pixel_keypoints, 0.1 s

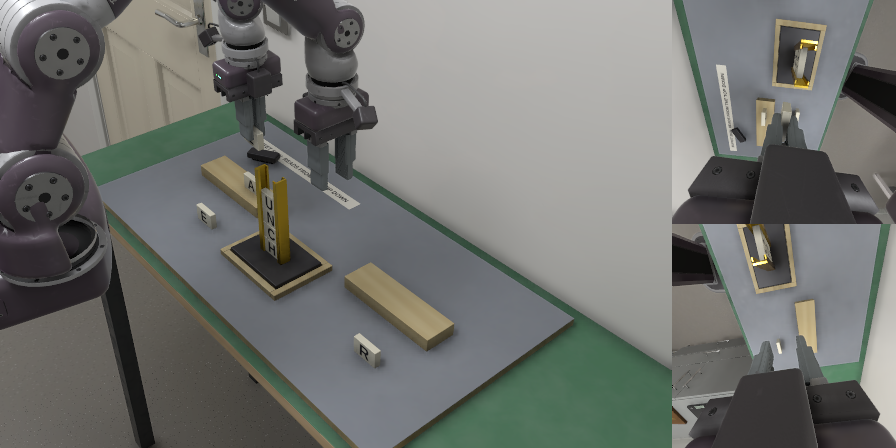R -6 -71 1137, -1 81 59, 77 -37 52, 35. L -134 -152 1281, 1 79 61, -82 36 -45, 10. Base. Camera 871, 0 -81 -59

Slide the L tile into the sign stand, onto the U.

R515325479500450479529429480 L419264468419372470430366468 B500500500
